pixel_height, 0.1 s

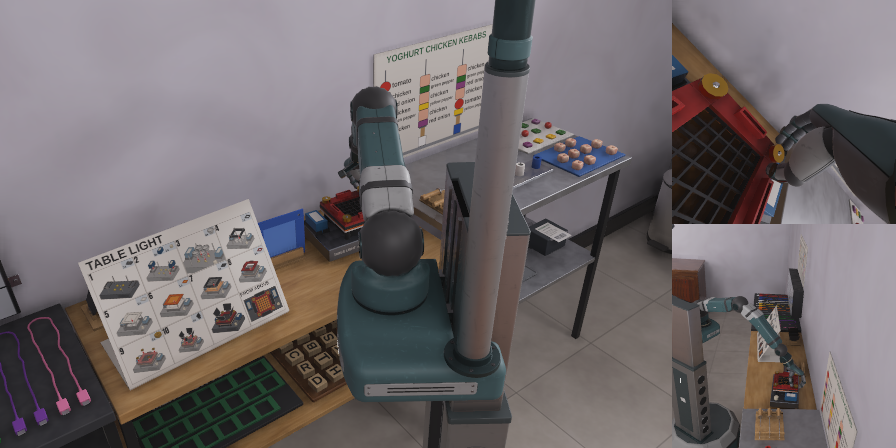R 48 914 1622, 28 96 11, -41 2 91, 31, tips 15 23 124, 24 70 125, 7 70 125. Base. Camera 1033, -2 54 84, 100 3 0

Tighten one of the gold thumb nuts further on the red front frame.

R360186119500500500499t500500500i500500500m500501500
